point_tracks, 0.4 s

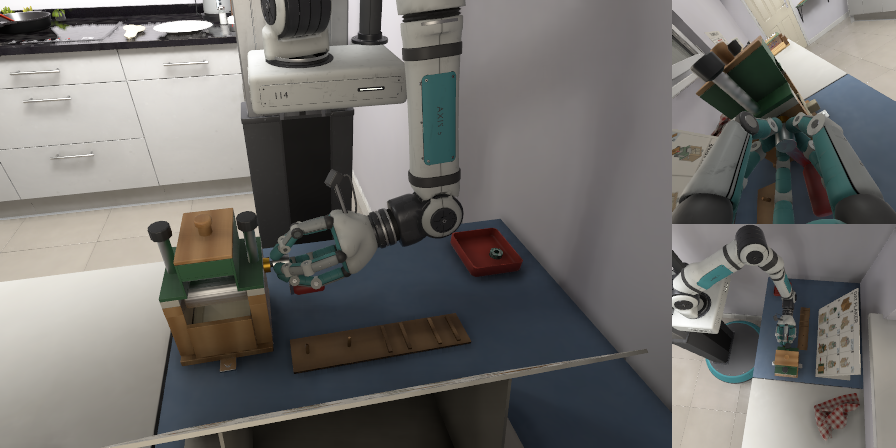R -83 60 636, -95 32 1, 25 72 64, 19, tips 0 -17 146, 16 -5 147, 11 14 147, -11 13 147, -15 -5 146. Base. Camera 534, -1 -80 -60
0: (354.5, 236.5, 0.635)
1: (277.9, 252.6, 0.624)
2: (286.1, 269.0, 0.649)
3: (0.000, -0.017, 0.146)
4: (0.016, -0.005, 0.147)
5: (0.011, 0.014, 0.147)
6: (-0.011, 0.013, 0.147)
7: (-0.015, -0.005, 0.146)
base: (0.000, 0.000, 0.000)

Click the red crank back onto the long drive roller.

0: (350.6, 237.0, 0.634)
1: (273.0, 251.7, 0.620)
2: (282.9, 271.0, 0.649)
3: (0.000, 0.012, 0.124)
4: (-0.025, 0.007, 0.109)
5: (-0.014, -0.021, 0.110)
6: (0.015, -0.021, 0.110)
7: (0.023, 0.008, 0.111)
